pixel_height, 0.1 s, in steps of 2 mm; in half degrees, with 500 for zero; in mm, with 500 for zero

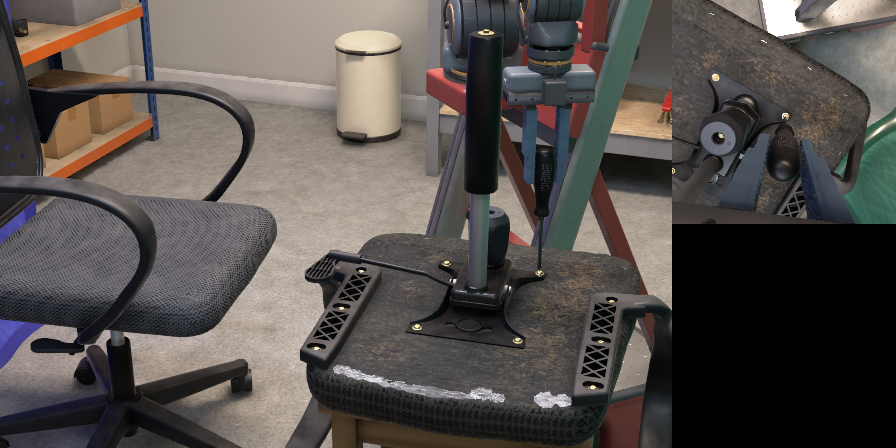R 307 638 1602, 0 100 -1, 100 0 7, 33. Camera 1443, -1 41 91, 100 2 0

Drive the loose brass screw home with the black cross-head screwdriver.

R543172403500442501490
